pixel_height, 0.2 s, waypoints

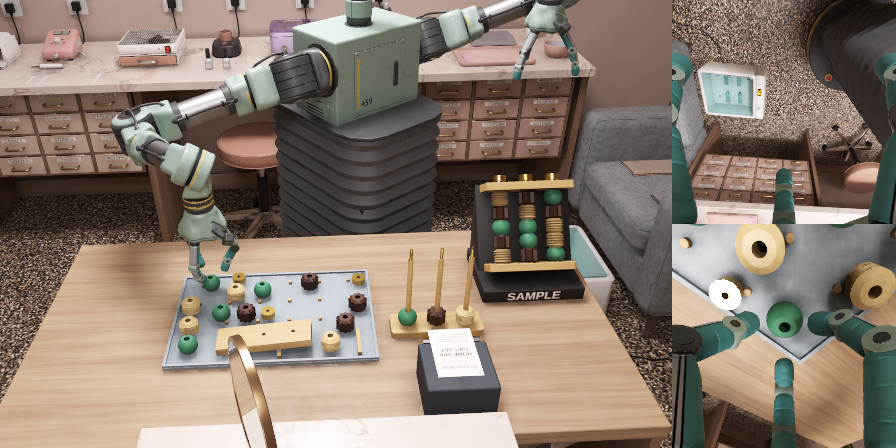R -281 796 1067, 0 100 0, -97 0 -24, 45, tips 0 -31 146, 26 15 146, -26 15 146. L 475 519 1476, 0 100 0, -78 0 -62, 142, tips 0 82 147, 71 -41 147, -71 -41 147. Base. Camera 859, -1 54 84, 100 2 0

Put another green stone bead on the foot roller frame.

R210275040500500500500i500500500m500500500 L538065340500500500500 B500500500
